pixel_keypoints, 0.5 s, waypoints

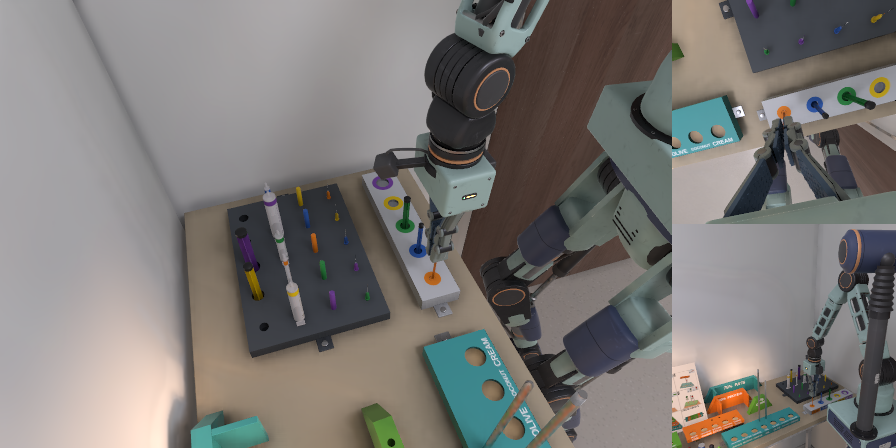R 151 35 656, 6 66 75, -27 -71 65, 2. Base. Camera 608, -6 -66 -75

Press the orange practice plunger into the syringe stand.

R609458518602549518597535513 B500500500
